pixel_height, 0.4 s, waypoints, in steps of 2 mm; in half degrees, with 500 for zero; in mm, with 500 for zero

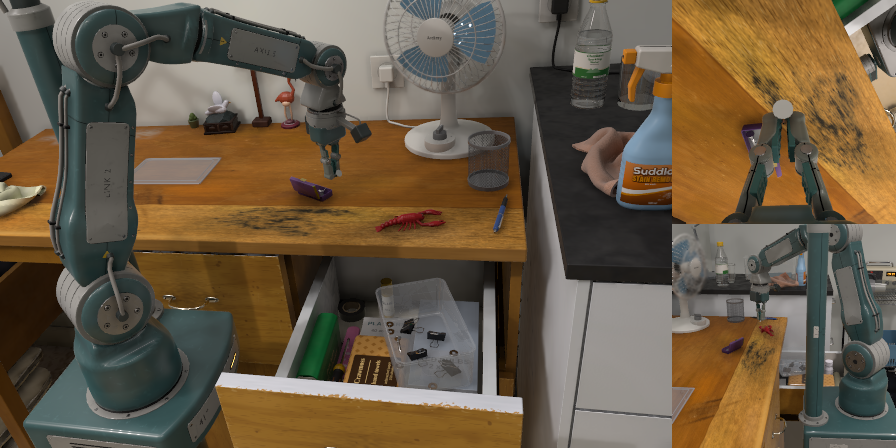R -61 476 981, -2 100 1, -72 -1 -69, 4. Camera 1514, -6 51 86, 99 11 0

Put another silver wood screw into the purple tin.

R310159508496492501496
